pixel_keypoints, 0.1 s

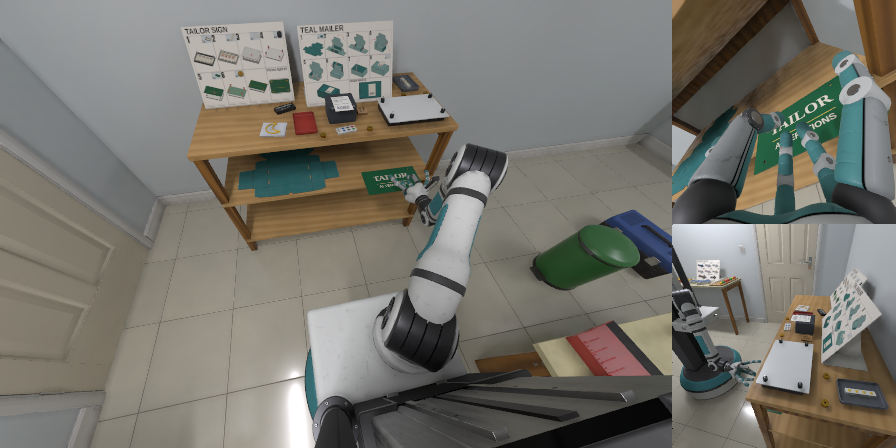R 338 -208 1057, -17 -71 68, 3 69 72, 26, tips 0 -12 147, 86 -28 146, 14 21 155, -12 22 155, -85 -28 147. Base. Head -11 55. Camera 1364, 0 -57 -82

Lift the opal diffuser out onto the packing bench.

R587440449576413458575423450t500501500i500500500m500500500r500500500l500500499 B500500500
